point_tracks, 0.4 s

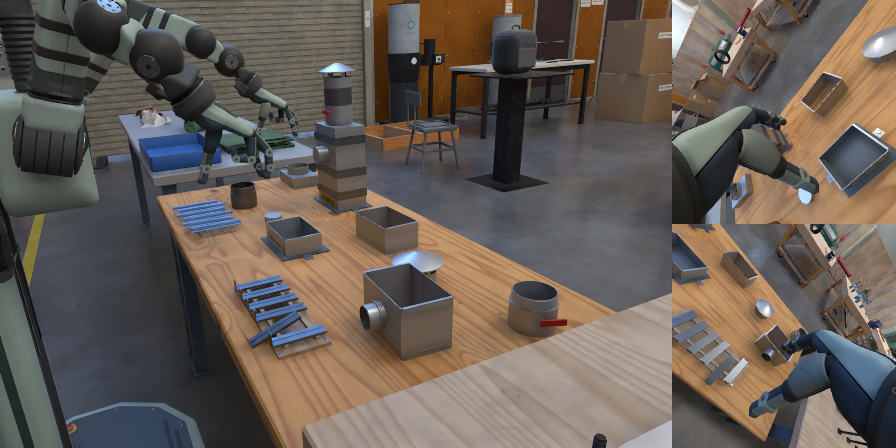R -156 -77 795, 0 93 36, 91 -15 40, 81, tips 13 -9 104, 20 84 106, 5 88 105, -9 33 56. L -146 -224 1273, 4 94 35, -92 17 -35, 81, tips 13 9 104, 20 -85 105, 5 -88 105, -9 -34 56. Base. Camera 521, -4 -94 -34
0: (228.4, 93.9, 0.752)
1: (201.0, 177.0, 0.775)
2: (265.1, 169.8, 0.815)
3: (0.013, -0.009, 0.104)
4: (0.020, 0.084, 0.106)
5: (0.005, 0.088, 0.105)
6: (-0.009, 0.033, 0.056)
10: (272.0, 82.5, 1.231)
11: (256.1, 134.7, 1.255)
12: (295.2, 130.4, 1.291)
13: (0.013, 0.009, 0.104)
14: (0.020, -0.085, 0.105)
15: (0.005, -0.088, 0.105)
16: (-0.009, -0.034, 0.056)
base: (0.000, 0.000, 0.000)

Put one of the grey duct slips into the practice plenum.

0: (236.5, 112.5, 0.828)
1: (204.4, 178.3, 0.866)
2: (247.3, 181.9, 0.894)
3: (0.013, 0.008, 0.105)
4: (0.020, 0.071, 0.105)
5: (0.005, 0.070, 0.105)
10: (250.0, 101.1, 1.259)
11: (240.4, 150.4, 1.296)
12: (268.6, 148.6, 1.304)
13: (0.013, -0.008, 0.105)
14: (0.020, -0.067, 0.105)
15: (0.005, -0.070, 0.105)
16: (-0.009, -0.033, 0.056)
